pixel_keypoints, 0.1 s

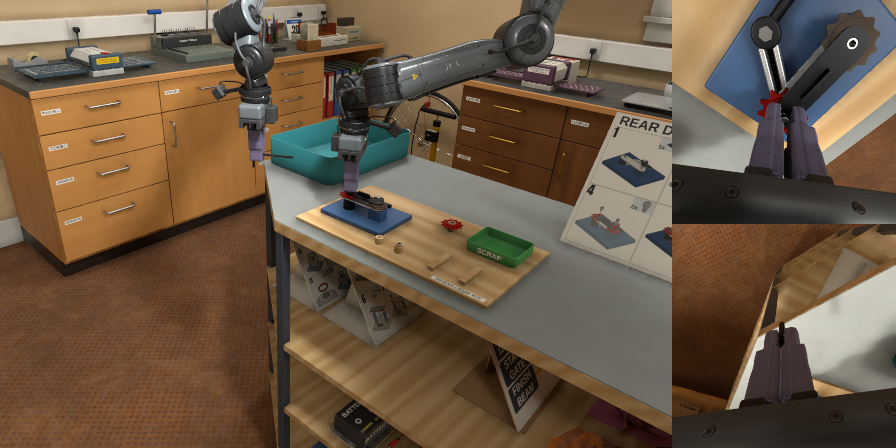R -178 -157 1204, -4 89 45, 16 -44 88, 4. L 33 -89 1197, -4 89 45, -20 44 -88, 9. Base. Camera 1409, 4 -89 -46

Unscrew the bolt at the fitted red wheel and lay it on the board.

R419317500419397502421394497 L517363500515442503512437498 B500500500
